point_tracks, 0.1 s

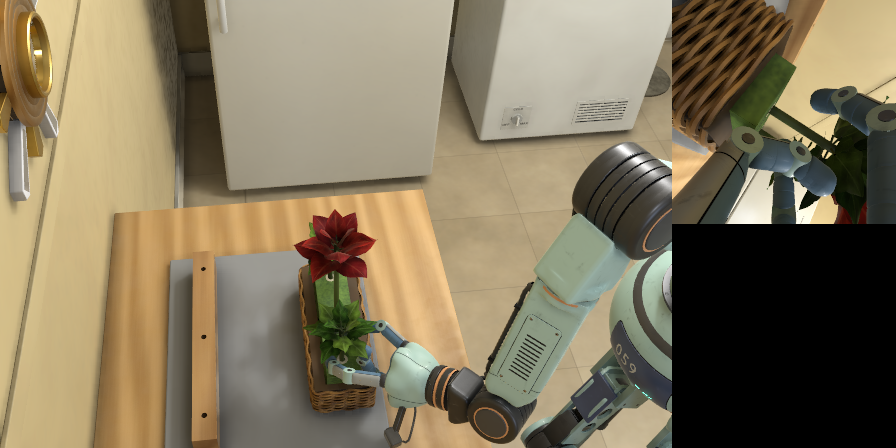R 15 198 1226, -83 -19 53, -22 -76 -61, 44, tips 0 27 99, 28 16 146, -27 15 146. Base. Camera 1134, 1 -68 -74
0: (415.2, 377.7, 1.162)
1: (349.4, 368.5, 1.245)
2: (340.3, 340.4, 1.206)
3: (0.000, 0.027, 0.099)
4: (0.028, 0.016, 0.146)
5: (-0.027, 0.015, 0.146)
base: (0.000, 0.000, 0.000)

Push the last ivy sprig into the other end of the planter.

0: (418.2, 379.5, 1.160)
1: (352.3, 370.8, 1.244)
2: (342.8, 341.4, 1.203)
3: (0.000, 0.027, 0.098)
4: (0.029, 0.017, 0.146)
5: (-0.030, 0.017, 0.147)
